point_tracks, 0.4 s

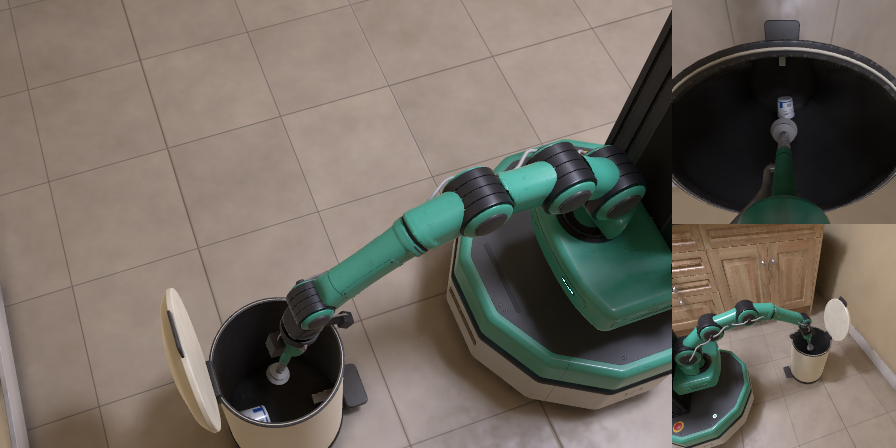R -110 285 1615, -25 56 79, 40 80 -44, 40. Camera 1823, 0 -48 -88
0: (290.2, 344.9, 1.520)
1: (271.1, 359.2, 1.628)
2: (282.9, 387.0, 1.602)

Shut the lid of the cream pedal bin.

0: (291.7, 340.7, 1.506)
1: (271.6, 355.7, 1.613)
2: (283.6, 383.7, 1.587)
